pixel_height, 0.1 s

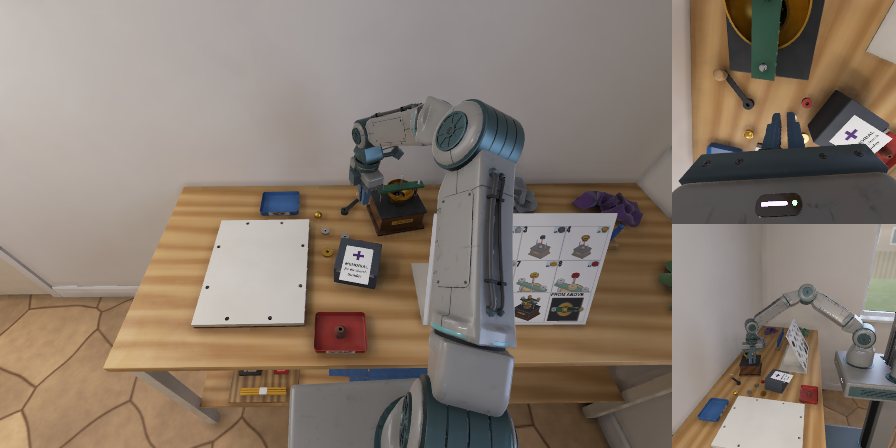R 81 659 678, 0 100 0, 40 0 -91, 8. Base. Head -3 49. Camera 800, 0 75 66, 100 0 0

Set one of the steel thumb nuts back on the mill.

R354208117500527500529 B500500500
